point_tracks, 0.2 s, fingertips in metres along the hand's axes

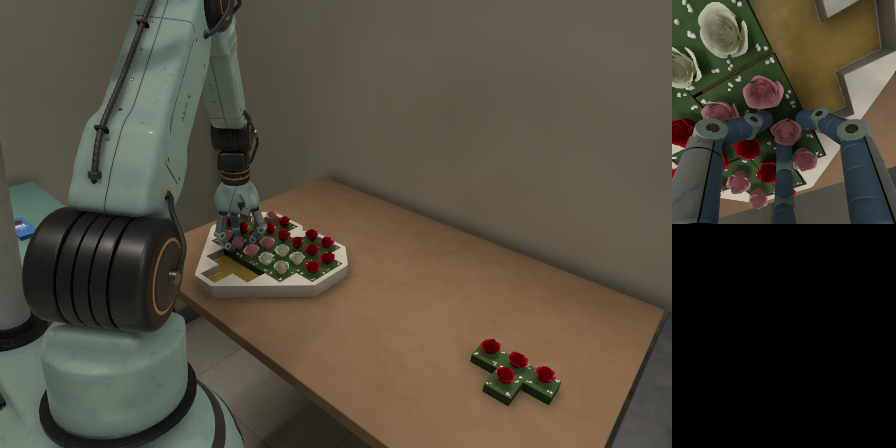R -215 40 1061, -4 87 48, -99 -11 11, 28, tips 0 -22 146, 19 11 146, -19 12 146. Base. Camera 1421, 3 -87 -48
0: (235.4, 192.0, 1.003)
1: (249.1, 242.1, 1.058)
2: (228.1, 239.5, 1.064)
3 thumb: (0.000, -0.022, 0.146)
4 index: (0.019, 0.011, 0.146)
5 middle: (-0.019, 0.012, 0.146)
base: (0.000, 0.000, 0.000)

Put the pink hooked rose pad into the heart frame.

0: (235.1, 191.5, 1.002)
1: (251.3, 242.0, 1.057)
2: (225.2, 238.8, 1.064)
3 thumb: (0.000, -0.028, 0.146)
4 index: (0.024, 0.014, 0.147)
5 middle: (-0.025, 0.015, 0.146)
